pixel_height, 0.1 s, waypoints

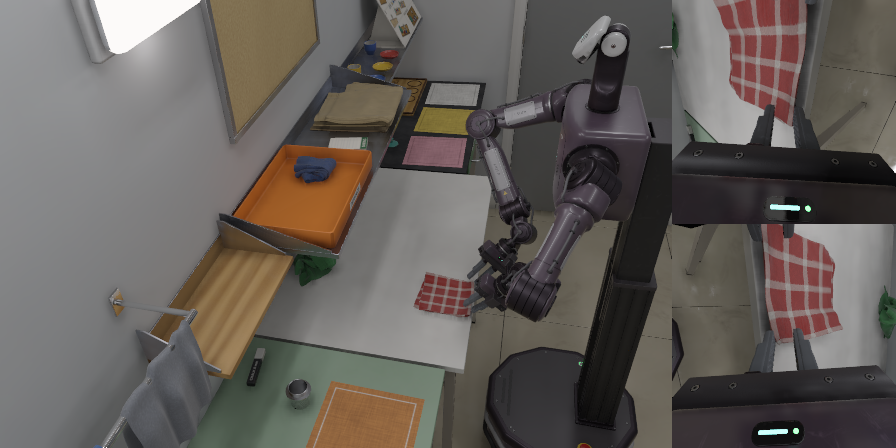R 330 1288 1404, -70 71 -12, -72 -67 20, 22. L 299 1290 1286, -62 75 25, 72 66 -20, 22. Base. Camera 1324, -5 59 80, 100 8 0

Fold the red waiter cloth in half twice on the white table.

R476274046500500499500 L473303043500500500500 B501500500
